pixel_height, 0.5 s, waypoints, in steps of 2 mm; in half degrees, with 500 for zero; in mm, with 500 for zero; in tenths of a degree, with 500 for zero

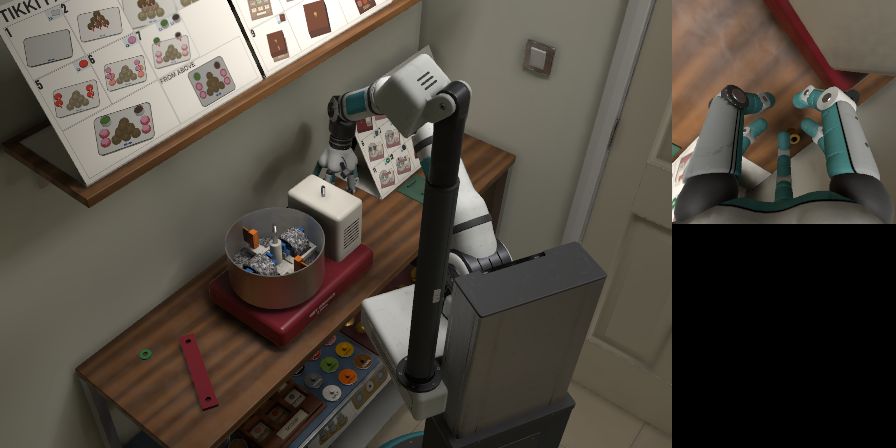R -3 1345 1582, -11 97 -20, -71 6 70, 46, tips 0 -31 147, 29 -9 147, 18 25 147, -19 25 147, -29 -10 146. Base. Camera 2286, 0 68 74, 100 0 0

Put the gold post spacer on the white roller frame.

R337194459518490492499t500501500i500500500m500500500r501499500l501500501
